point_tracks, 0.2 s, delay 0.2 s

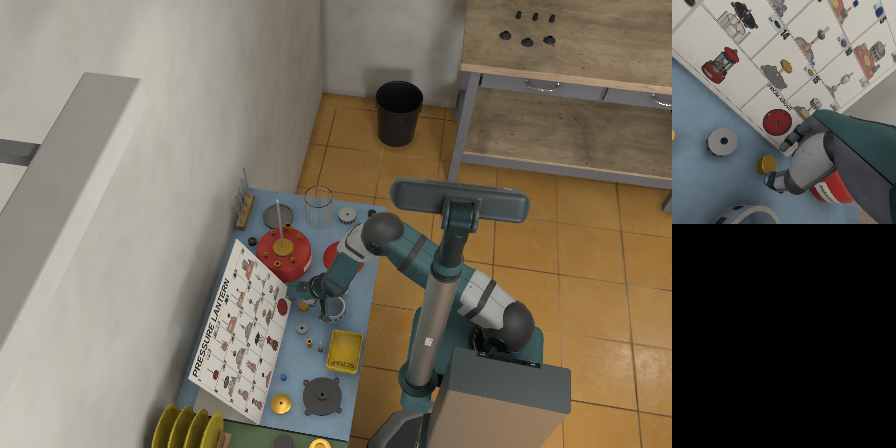R -102 235 1949, 6 44 90, -95 -26 19, 23, tips 15 20 125, 15 73 126, 6 44 74. Base. Camera 1763, 0 -58 -81
0: (296.7, 287.1, 1.842)
1: (307.9, 302.9, 1.945)
2: (294.5, 298.9, 1.954)
3: (0.015, 0.020, 0.125)
4: (0.015, 0.073, 0.126)
5: (0.006, 0.044, 0.074)
base: (0.000, 0.000, 0.000)

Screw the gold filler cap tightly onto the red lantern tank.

0: (297.1, 287.8, 1.846)
1: (308.2, 303.6, 1.950)
2: (294.8, 299.5, 1.958)
3: (0.015, 0.021, 0.125)
base: (0.000, 0.000, 0.001)
